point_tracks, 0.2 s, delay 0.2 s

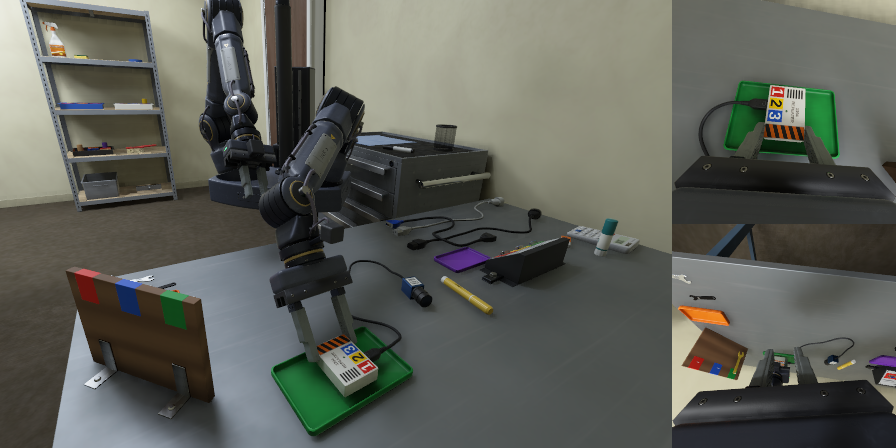R -181 -71 759, 24 93 -28, 78 -1 63, 28. L -7 175 483, 32 93 -19, -82 17 -55, 54. Camera 372, 3 -93 -37
0: (247.1, 146.2, 0.792)
1: (245.9, 191.3, 0.744)
2: (265.2, 192.3, 0.774)
10: (305.6, 264.5, 0.505)
11: (308.3, 353.0, 0.462)
12: (350.7, 334.2, 0.503)

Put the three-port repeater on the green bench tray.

0: (247.0, 146.2, 0.792)
1: (245.8, 191.3, 0.744)
2: (265.1, 192.3, 0.774)
10: (305.8, 270.0, 0.508)
11: (304.2, 360.6, 0.461)
12: (354.3, 337.8, 0.509)
